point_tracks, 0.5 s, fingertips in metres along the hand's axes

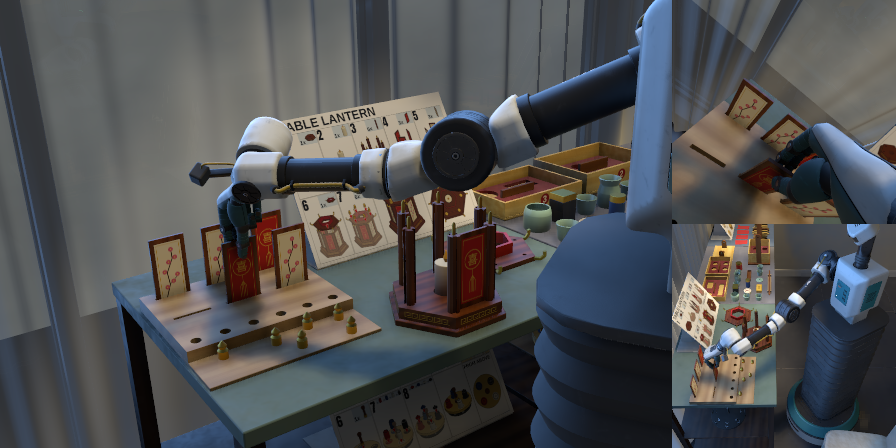R -163 41 1297, 5 93 36, -52 -28 81, 3, tips 15 38 125, 24 55 126, 6 55 126, -10 41 66, -21 39 60. Base. Camera 611, -5 -93 -36
0: (231.3, 179.4, 1.255)
1: (241.3, 249.3, 1.288)
2: (235.7, 245.2, 1.307)
3 thumb: (0.015, 0.038, 0.125)
4 index: (0.024, 0.055, 0.126)
5 middle: (0.006, 0.055, 0.126)
6 ring: (-0.010, 0.041, 0.066)
7 little: (-0.021, 0.039, 0.060)
base: (0.000, 0.000, 0.000)

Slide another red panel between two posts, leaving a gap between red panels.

0: (229.2, 160.0, 1.243)
1: (239.1, 230.7, 1.278)
2: (234.1, 227.3, 1.294)
3 thumb: (0.016, 0.043, 0.123)
4 index: (0.024, 0.053, 0.125)
5 middle: (0.006, 0.053, 0.125)
6 ring: (-0.010, 0.041, 0.062)
7 little: (-0.021, 0.039, 0.056)
